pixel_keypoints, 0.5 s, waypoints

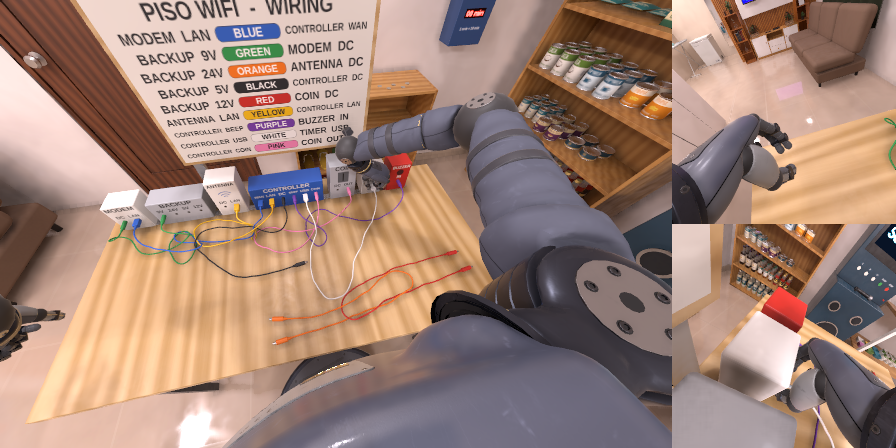R 131 -137 794, -2 46 89, 98 -14 10, 15, tips 11 33 124, 23 63 126, 7 64 125, -10 43 56, -22 42 51. L -549 180 420, -12 27 95, 94 -27 19, 22, tips 14 -28 124, 23 -65 125, 7 -66 125, -10 -40 66, -22 -39 59. Base. Head -26 54. Camera 621, 0 -58 -81

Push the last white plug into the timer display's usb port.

R546398406532439419545436421t502496500i500503500m500503499r500499503l501498502 L124659500t500500500i500500500m500500500r500500500l500500499 B500500500
